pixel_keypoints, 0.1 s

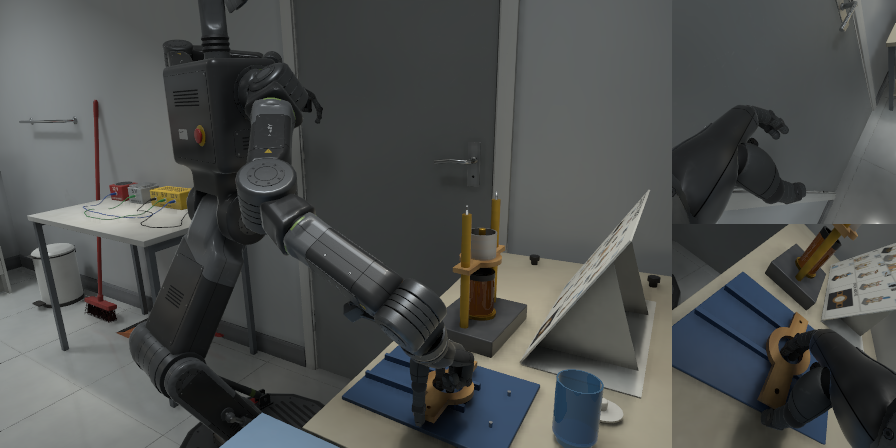R 153 276 740, 4 96 27, 59 -24 77, 78, tips 15 1 124, 24 93 125, 7 94 125, -10 40 66, -22 39 60. L -105 -366 1664, 5 96 27, -92 15 -35, 70, tips 15 -4 124, 24 -89 126, 6 -90 126, -10 -40 66, -22 -39 59. Base. Camera 503, -5 -96 -27

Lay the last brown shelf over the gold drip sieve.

R596658502582785503607738498t500500500i500500500m500500500r500500500l500500500 L467292500455346499482343501t500500500i500500500m500500500r500500499l500500500 B500500500
